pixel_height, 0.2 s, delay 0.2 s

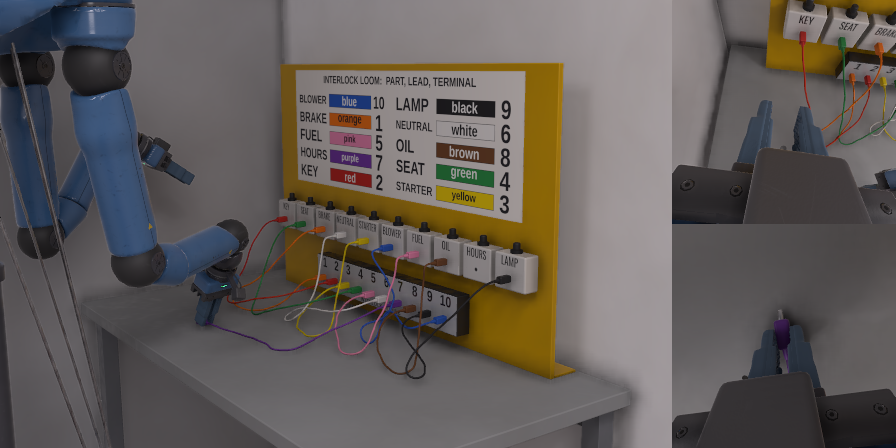R -308 577 1969, -34 90 29, 66 1 75, 13. L -376 286 2204, 72 58 39, 48 0 -88, 24. Base. Camera 596, 0 18 98, 100 2 0

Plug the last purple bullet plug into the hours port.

R205301059500500500487 L185176310 B500500500
